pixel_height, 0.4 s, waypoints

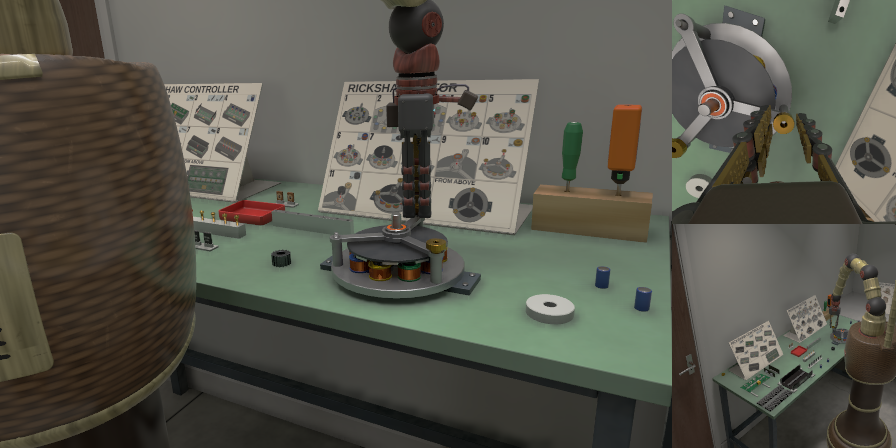R 122 267 882, 0 100 0, 20 0 98, 33. Base. Camera 361, -2 32 95, 100 5 0

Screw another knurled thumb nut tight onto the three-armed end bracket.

R417201093500556500485 B500500500
